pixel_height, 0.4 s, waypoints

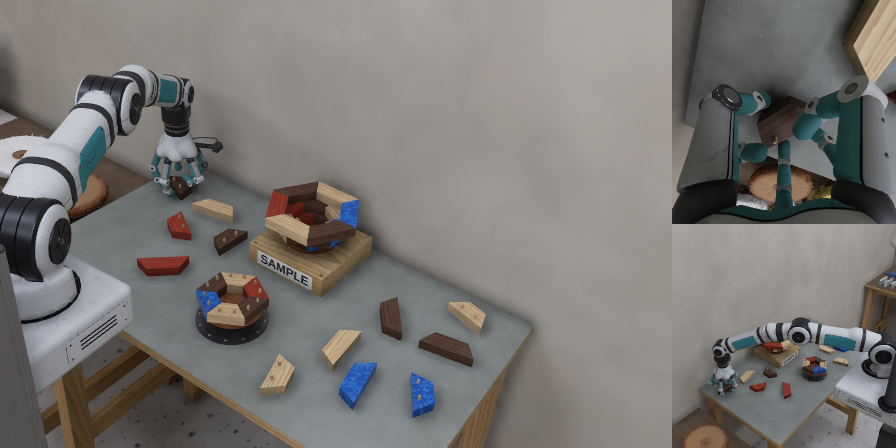R -311 1028 1588, 0 100 0, -85 0 -53, 61, tips 0 -39 146, 26 -8 108, 23 31 146, -23 31 147, -25 -9 108. Base. Camera 1048, 5 58 82, 100 -8 0

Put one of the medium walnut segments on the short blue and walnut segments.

R179183020500500500491t500505502i500500500m497497502r501497502l500500500 B500500500
